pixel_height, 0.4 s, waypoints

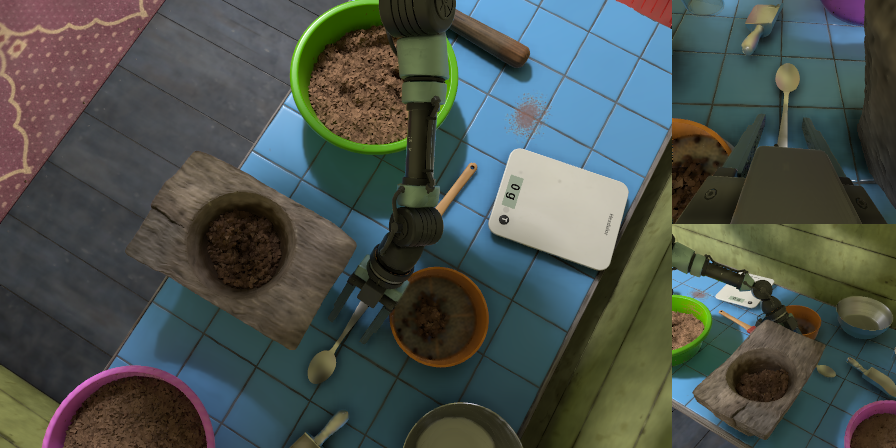R 18 956 30, -38 74 -55, -82 0 57, 54. Camera 971, -1 98 21, 100 1 0

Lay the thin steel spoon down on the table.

R349324023500500500506
